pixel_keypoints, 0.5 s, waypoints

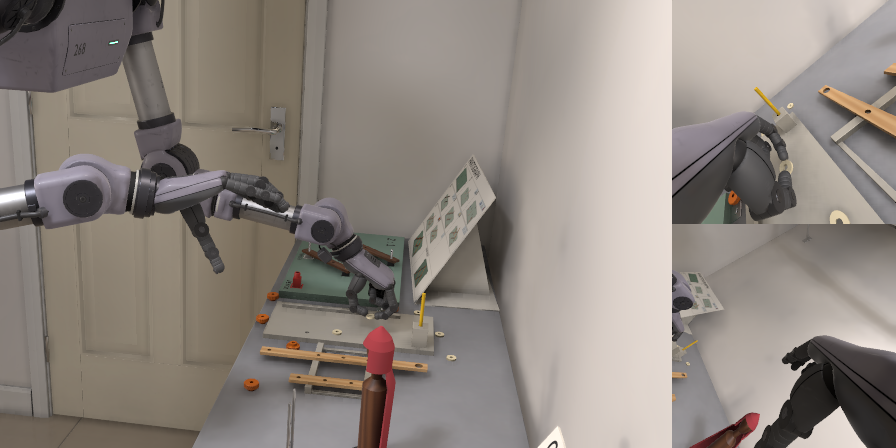R -122 15 1035, 66 71 23, 68 -70 20, 96, tips 15 -12 123, 26 105 124, 5 106 125, -16 106 122, -40 102 103. L 72 190 1515, -6 95 31, -98 -11 14, 5, tips 15 -31 108, 22 -59 109, 5 -44 66, -12 -41 58, -27 -38 53. Base. Camera 690, 6 -95 -31

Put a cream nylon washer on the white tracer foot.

R350420501i500500500m500500500r500500500 L518501565510579563520580564t501496499i500503498m500499498r500500499l500499499 B500500500
